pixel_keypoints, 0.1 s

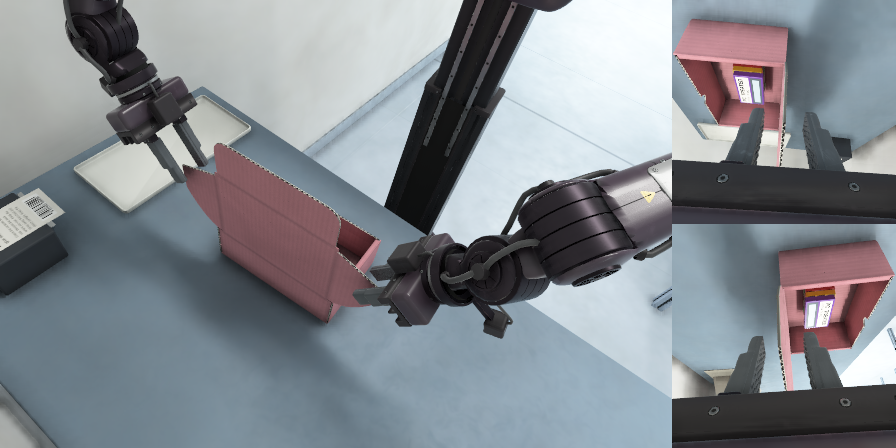R -225 -88 702, 37 77 51, 55 -63 55, 35. L 49 82 620, -58 18 80, -56 63 -55, 35. Base. Camera 732, 13 -59 -79

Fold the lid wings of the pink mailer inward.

R310311504342432504368402504 L598577507522610506543568506 B500500500
